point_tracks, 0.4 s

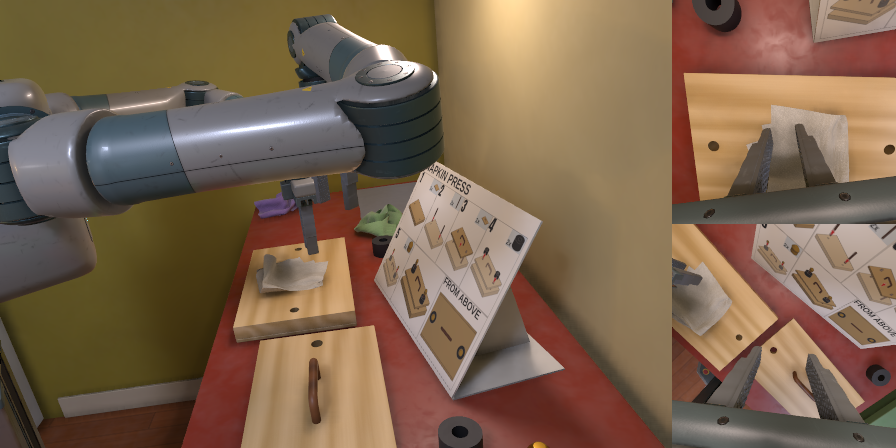R 1 -45 903, 13 92 36, 67 19 -72, 61. L -57 49 1199, 13 92 36, 21 33 -92, 32. Base. Camera 565, -14 -92 -36
0: (326.2, 128.2, 0.860)
1: (320.5, 193.7, 0.932)
2: (351.9, 200.7, 0.874)
10: (302.3, 194.9, 1.156)
11: (312.2, 248.6, 1.176)
12: (308.5, 240.2, 1.223)
base: (0.000, 0.000, 0.000)

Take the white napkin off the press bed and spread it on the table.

0: (326.1, 128.2, 0.860)
1: (320.5, 193.7, 0.932)
2: (351.9, 200.7, 0.874)
10: (310.4, 208.2, 1.166)
11: (318.0, 261.6, 1.185)
12: (318.5, 252.2, 1.233)
